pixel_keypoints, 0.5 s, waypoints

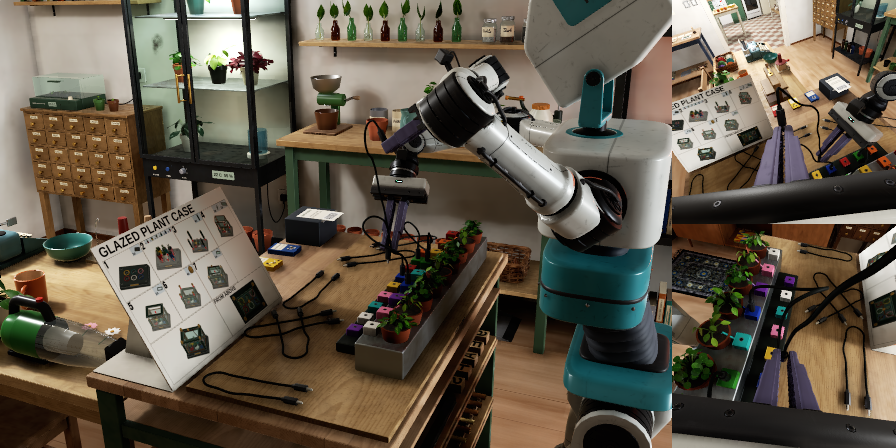R 123 50 1628, -20 93 -31, -93 -9 35, 12. L 111 -160 1439, -62 40 68, 66 -22 72, 4. Base. Camera 721, -3 -94 -33

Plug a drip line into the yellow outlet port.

R567482490562556492553554490 L589393522544431509540434510 B500500500
